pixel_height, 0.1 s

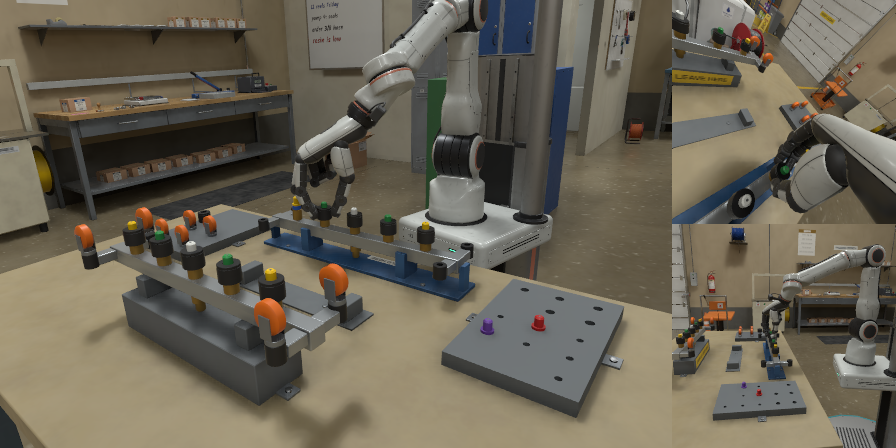R -36 298 944, 0 100 0, -99 0 14, 21, tips 22 46 176, 34 89 178, 9 89 178, -14 60 80, -31 60 72. Base. Camera 402, -2 33 94, 100 5 0

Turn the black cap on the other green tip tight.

R324207105500503500485t502518494i498489496m499490496r500500500l500500499 B500500500
